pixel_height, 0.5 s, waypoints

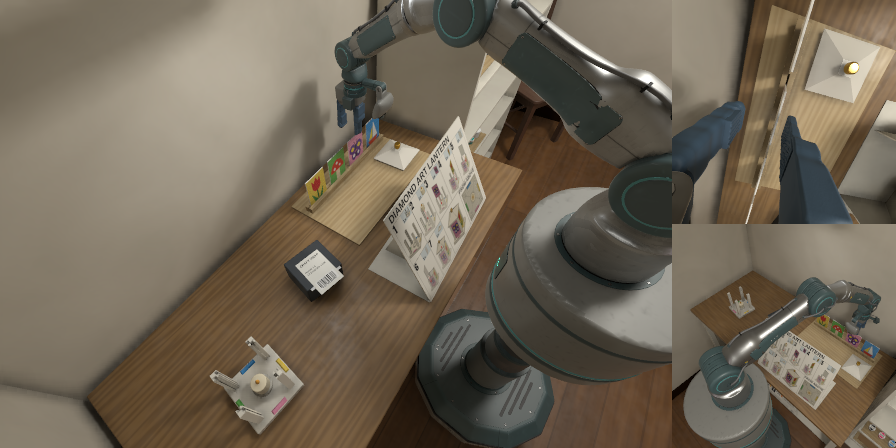R 10 661 873, 1 100 0, 80 0 -60, 49. Base. Camera 823, -7 80 59, 100 9 0

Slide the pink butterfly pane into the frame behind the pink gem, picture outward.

R355139115500500501477 B500500500
